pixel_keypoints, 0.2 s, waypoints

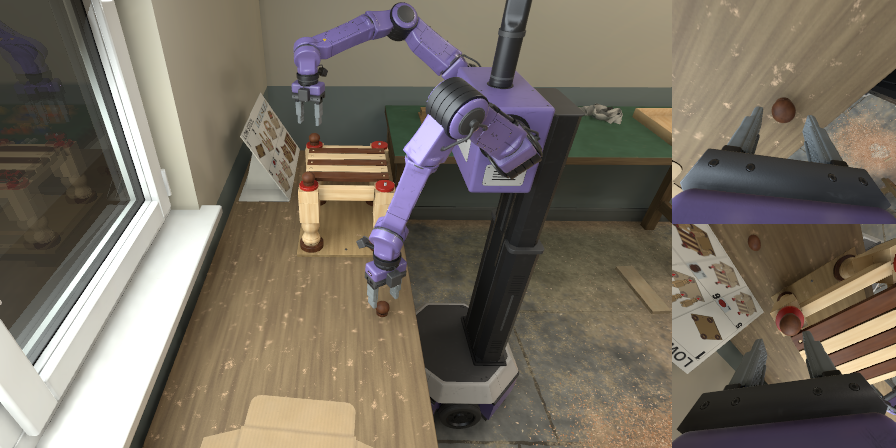R -86 -340 1415, 0 80 60, 94 20 -27, 52. L 126 193 1144, 1 80 60, 88 -29 38, 58. Base. Camera 897, 0 -80 -60

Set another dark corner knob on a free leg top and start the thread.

R471289500463341500483346500 L548569515557611514533626515 B500500500
